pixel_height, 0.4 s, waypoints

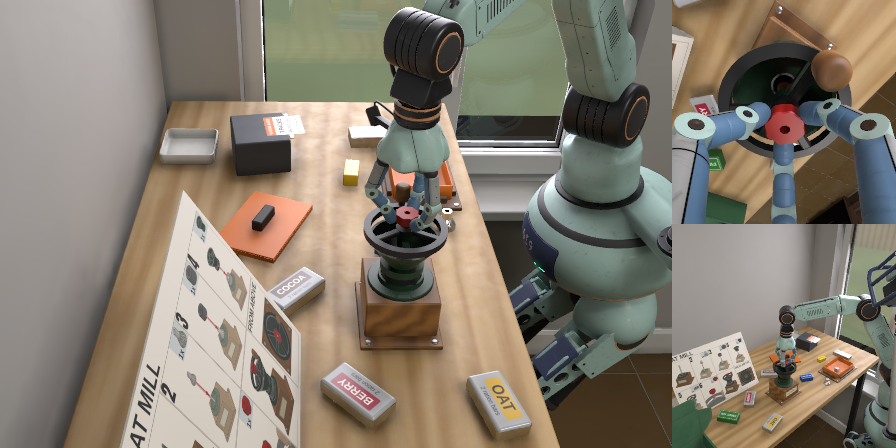R 115 595 836, 0 100 0, 100 0 7, 26, tips 0 -21 146, 19 11 146, -18 10 146. Base. Camera 792, 2 59 81, 100 -3 0

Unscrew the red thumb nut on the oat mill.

R406211198500525499509t500495500i504502500m496503500 B500500500
